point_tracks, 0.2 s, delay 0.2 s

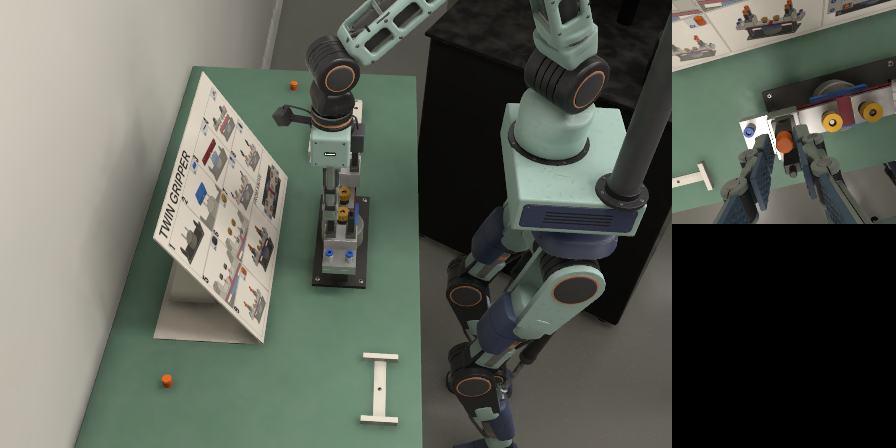R -8 -37 1347, -1 68 73, 6 -73 68, 24. Base. Camera 1144, 1 -69 -73
0: (330.6, 148.3, 1.259)
1: (329.4, 210.7, 1.332)
2: (330.9, 192.4, 1.362)
base: (0.000, 0.000, 0.000)

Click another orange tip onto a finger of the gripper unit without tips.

0: (330.2, 115.4, 1.254)
1: (327.5, 179.8, 1.326)
2: (331.9, 162.4, 1.356)
